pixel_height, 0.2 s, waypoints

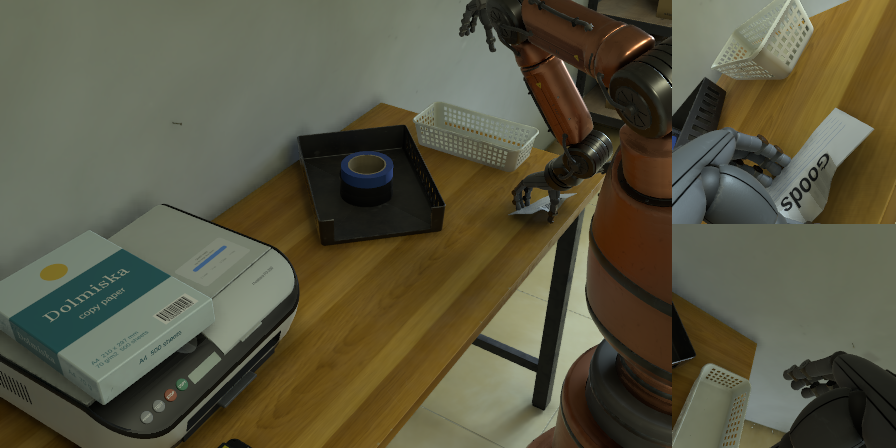R 274 669 1586, 0 100 0, -47 0 88, 81, tips 13 -10 103, 18 89 104, 3 90 105, -11 90 102. L 385 950 1363, 0 100 0, 57 0 -82, 57, tips 13 -5 105, 17 -74 105, 3 -75 105, -10 -72 102. Camera 962, -2 58 81, 100 3 0

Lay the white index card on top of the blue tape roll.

R477038293 L534209010499500499496t500494499i500502500m500499500r500503500
